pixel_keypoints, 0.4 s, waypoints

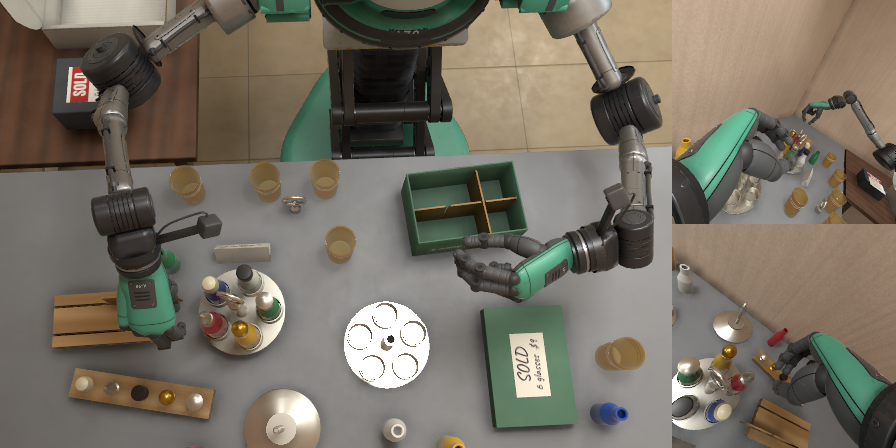R -240 138 949, 0 28 96, 8 96 -28, 14, tips 15 32 125, 24 62 125, 7 61 125, -10 40 66, -21 39 59. L 186 38 899, -85 -26 47, 48 -74 46, 15, tips 15 -32 124, 24 -62 125, 7 -62 126, -10 -40 66, -22 -39 60. Base. Camera 1182, 1 -28 -96

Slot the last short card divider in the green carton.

R260584624286588610286623610t500500500i500500500m500500500r500500499l500500500 L708605464619552410613595413t500500500i500501500r499500500l500500500 B500500500
